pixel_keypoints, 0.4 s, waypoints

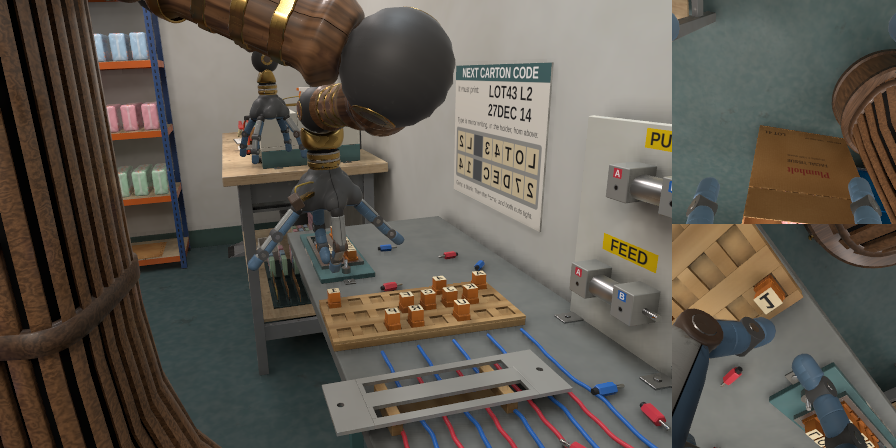R -11 67 970, 6 95 30, -33 -27 90, 28, tips 0 -24 179, 146 0 157, 0 24 179, -144 0 159. L -201 -227 1609, 5 95 30, 93 7 -37, 195, tips 0 110 179, 110 0 179, 0 -110 179, -110 0 179. Base. Camera 1271, -5 -95 -30

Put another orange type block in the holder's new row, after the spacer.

R491486480501582482491572476i500500501m500500500r499500499 L433335500 B500500500
